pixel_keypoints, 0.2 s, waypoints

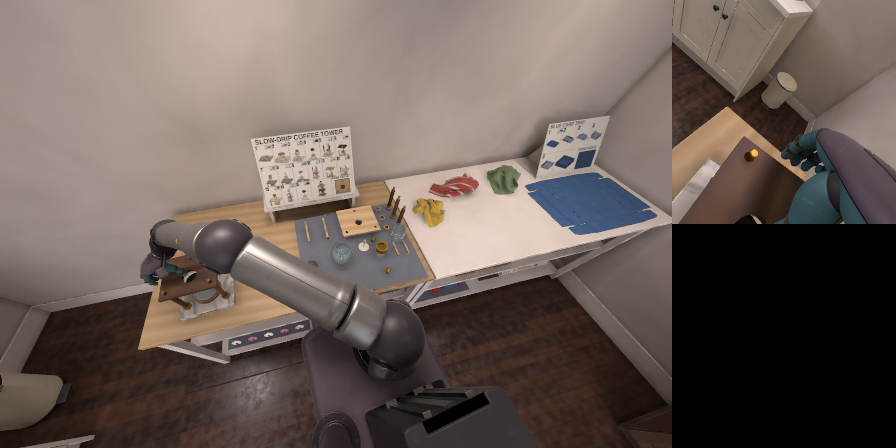R -575 185 773, 0 57 82, -95 25 -17, 77, tips 15 1 125, 21 94 126, 4 93 126, -13 94 122, -27 92 108. Base. Camera 919, 0 -60 -80

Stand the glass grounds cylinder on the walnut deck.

R306554487349569490314583487t500500500i500499500m500499500r500500500l499503499 B500500500
